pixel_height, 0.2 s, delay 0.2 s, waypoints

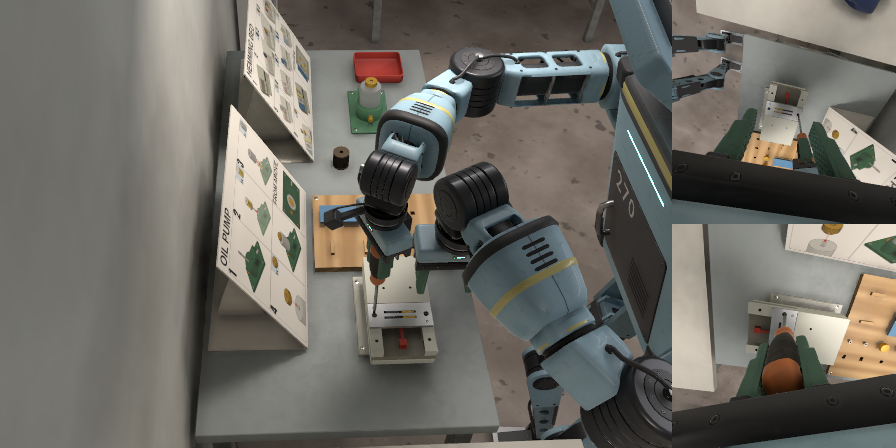R 101 966 767, 0 100 0, -42 0 91, 29. L 185 846 637, 0 100 9, -100 0 -5, 60. Base. Camera 1193, 2 75 66, 100 -3 0

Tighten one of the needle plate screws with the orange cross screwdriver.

R377263227500500500471 L444283347 B500500500
